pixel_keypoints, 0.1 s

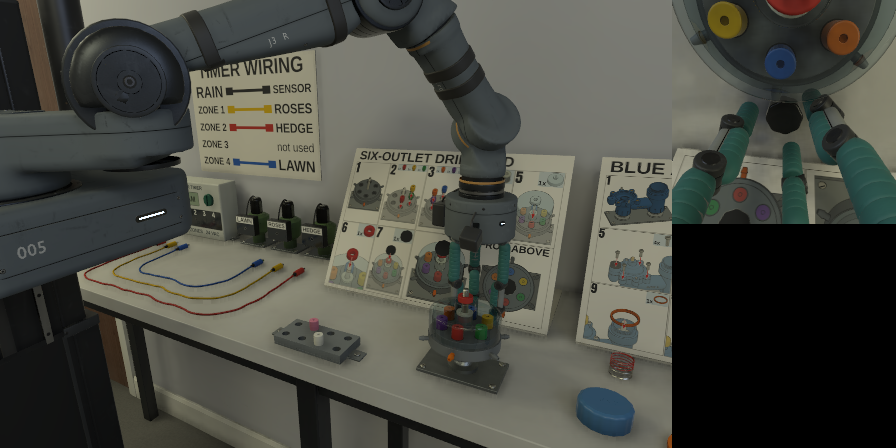R 217 148 715, 4 96 28, -95 12 -30, 44. Base. Camera 388, -4 -96 -28

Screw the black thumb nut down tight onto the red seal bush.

R640542504653644505619655505
